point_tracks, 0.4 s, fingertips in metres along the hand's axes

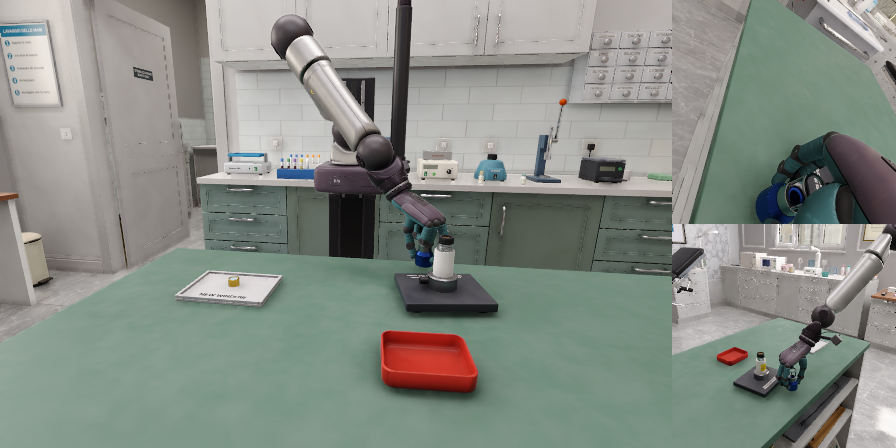R 186 64 760, 0 97 25, 86 13 -50, 28, tips 15 26 124, 24 69 125, 6 69 125, -10 43 56, -22 42 51. Camera 1131, 1 -97 -25
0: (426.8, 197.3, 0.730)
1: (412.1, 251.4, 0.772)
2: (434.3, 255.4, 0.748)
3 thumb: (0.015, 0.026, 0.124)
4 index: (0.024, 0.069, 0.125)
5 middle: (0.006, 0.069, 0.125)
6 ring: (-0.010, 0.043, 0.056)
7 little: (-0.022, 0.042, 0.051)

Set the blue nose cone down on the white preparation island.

0: (426.2, 205.8, 0.735)
1: (414.9, 259.8, 0.773)
2: (430.1, 262.8, 0.756)
3 thumb: (0.017, 0.045, 0.119)
4 index: (0.023, 0.059, 0.124)
5 middle: (0.006, 0.062, 0.122)
7 little: (-0.022, 0.041, 0.051)
